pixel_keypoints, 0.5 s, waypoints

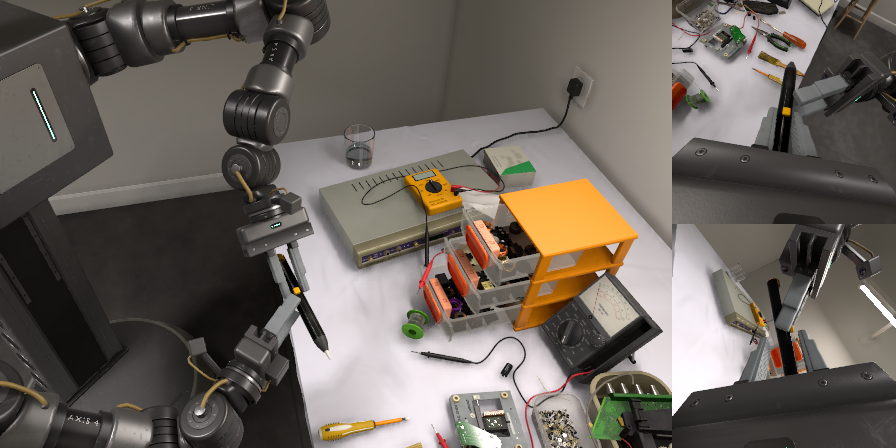R -72 137 876, 49 -69 54, 9 -58 -81, 40. L -67 103 892, 32 94 7, -89 33 -32, 21. Camera 1649, -1 -72 -70

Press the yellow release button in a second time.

R364819419415727447412690402 L443471488464579492476571485
